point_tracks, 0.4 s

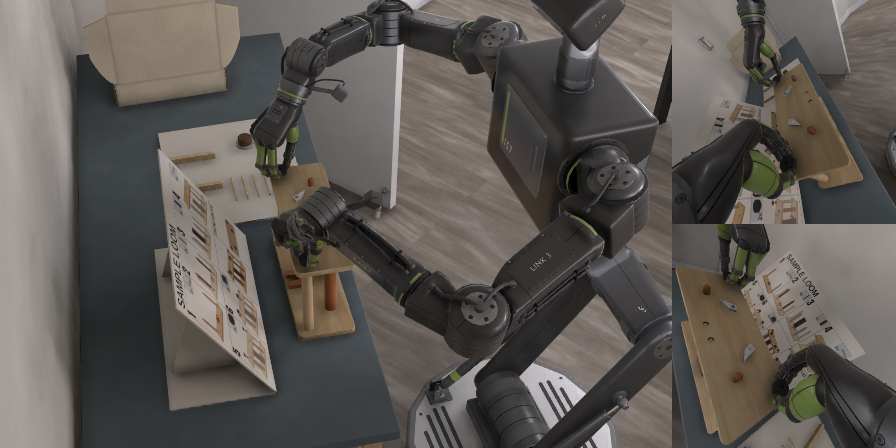R -109 -111 1898, 2 74 68, -66 52 -55, 18, tips 14 30 124, 24 63 125, 7 65 125, -10 40 59, -21 40 53. L -52 57 1713, 0 74 68, 43 61 -66, 18, tips 16 -30 124, 24 -63 125, 5 -64 125, -10 -41 59, -21 -40 53. Base. Camera 1410, 0 -73 -68
0: (276.0, 117.2, 1.817)
1: (286.2, 161.8, 1.909)
2: (272.9, 171.3, 1.888)
3: (0.014, 0.030, 0.124)
4: (0.024, 0.063, 0.125)
5: (0.007, 0.065, 0.125)
6: (-0.010, 0.040, 0.059)
7: (-0.021, 0.040, 0.053)
10: (303.9, 204.6, 1.632)
11: (310.0, 261.8, 1.700)
12: (301.3, 248.3, 1.726)
13: (0.016, -0.030, 0.124)
14: (0.024, -0.063, 0.125)
15: (0.005, -0.064, 0.125)
16: (-0.010, -0.041, 0.059)
17: (-0.021, -0.040, 0.053)
base: (0.000, 0.000, 0.000)

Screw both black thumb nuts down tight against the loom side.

0: (275.8, 117.2, 1.818)
1: (285.1, 166.2, 1.899)
2: (273.4, 166.9, 1.898)
3: (0.018, 0.054, 0.116)
4: (0.022, 0.052, 0.122)
5: (0.006, 0.053, 0.120)
6: (-0.010, 0.041, 0.057)
7: (-0.021, 0.041, 0.051)
10: (303.9, 205.0, 1.631)
11: (303.3, 259.9, 1.704)
12: (307.4, 251.1, 1.721)
13: (0.017, -0.052, 0.116)
14: (0.022, -0.051, 0.121)
15: (0.005, -0.052, 0.120)
16: (-0.010, -0.042, 0.057)
17: (-0.022, -0.041, 0.051)
